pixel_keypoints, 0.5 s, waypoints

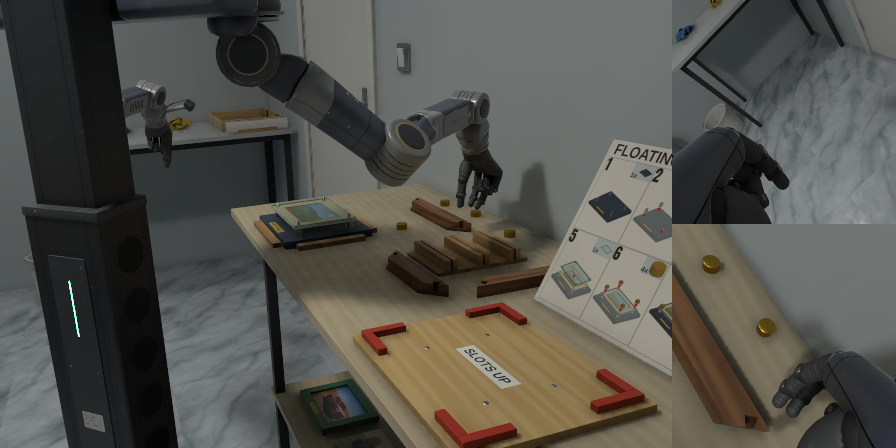R 301 -50 1488, -20 96 20, 68 -2 74, 42, tips 15 18 124, 24 75 126, 6 76 126, -10 40 66, -21 39 59. L -503 -189 1955, 5 96 28, 17 27 -95, 25, tips 15 -19 125, 15 -75 126, 6 -43 74, -10 -40 66, -22 -39 60. Base. Camera 463, -5 -96 -28

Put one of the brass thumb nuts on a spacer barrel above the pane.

R673407471665492474676480481t500500500i500499500m500499500r500501499l500500500 L327345500332407502333403498t500500500i500500500m500500500r500500500l500500500
